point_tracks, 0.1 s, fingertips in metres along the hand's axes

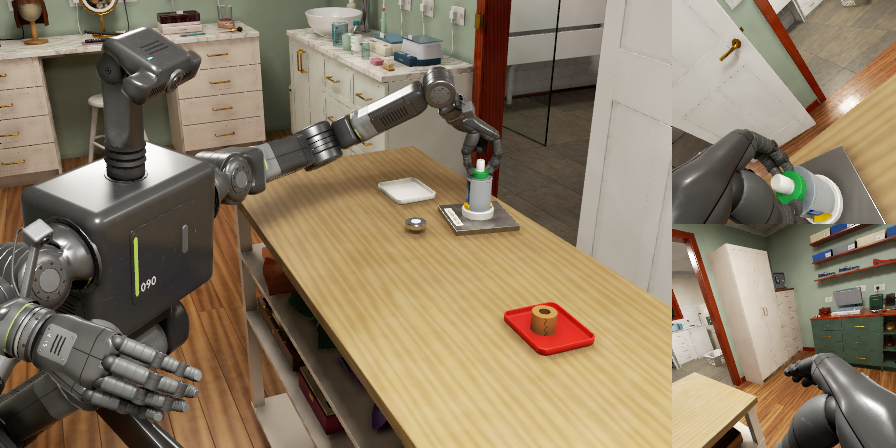R -186 159 803, 76 38 52, 54 6 -84, 96, tips 15 -12 123, 21 106 124, 4 106 125, -13 107 122, -28 104 102. L 329 -124 1642, 2 91 41, -95 14 -28, 29, tips 16 -24 124, 23 -68 125, 6 -67 125, -9 -40 58, -21 -40 53. Base. Camera 699, -2 -91 -41
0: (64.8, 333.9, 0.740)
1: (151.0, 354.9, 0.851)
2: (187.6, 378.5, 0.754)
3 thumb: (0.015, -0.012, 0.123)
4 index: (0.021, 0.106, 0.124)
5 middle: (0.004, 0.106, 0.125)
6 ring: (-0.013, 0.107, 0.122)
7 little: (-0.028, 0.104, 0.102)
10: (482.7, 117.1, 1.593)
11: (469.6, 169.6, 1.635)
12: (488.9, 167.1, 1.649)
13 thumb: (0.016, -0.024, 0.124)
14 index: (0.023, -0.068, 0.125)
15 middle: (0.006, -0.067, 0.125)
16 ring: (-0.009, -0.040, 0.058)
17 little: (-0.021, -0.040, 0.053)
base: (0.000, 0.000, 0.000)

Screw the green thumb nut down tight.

0: (64.6, 334.9, 0.740)
1: (151.0, 355.6, 0.851)
2: (187.6, 379.5, 0.754)
10: (482.7, 116.8, 1.592)
11: (471.6, 167.9, 1.644)
12: (486.7, 168.1, 1.640)
13 thumb: (0.016, -0.030, 0.123)
14 index: (0.023, -0.065, 0.125)
15 middle: (0.005, -0.065, 0.124)
16 ring: (-0.009, -0.041, 0.058)
17 little: (-0.021, -0.040, 0.052)
